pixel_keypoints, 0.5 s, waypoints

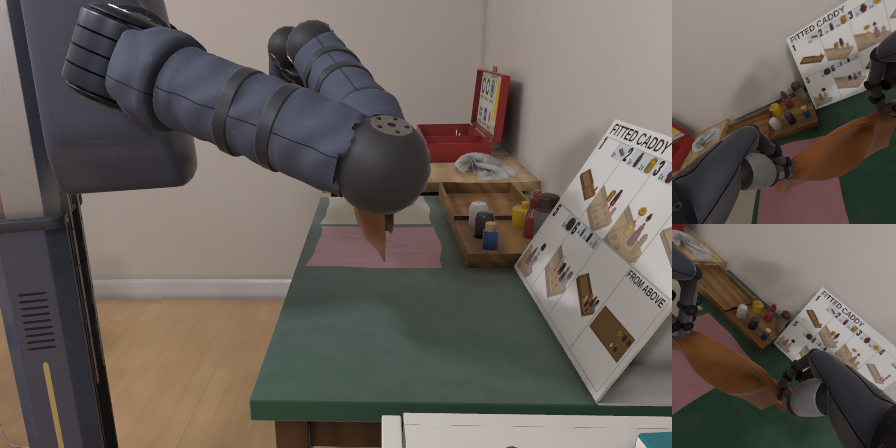R 66 -76 927, -1 92 40, 98 -8 19, 0, tips 18 51 121, 18 64 124, 6 45 62, -10 43 56, -22 42 51. L 34 -128 1093, 7 98 18, -98 10 -19, 0, tips 13 -44 125, 22 -47 124, 6 -56 127, -10 -43 56, -22 -42 51. Base. Camera 1150, -3 -96 -29

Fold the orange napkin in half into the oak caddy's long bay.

R544310500t501518491i502478492m500500500r500500500l501499501 L513294500t505475490i498509496m500514493r500500500l501501500 B500500660
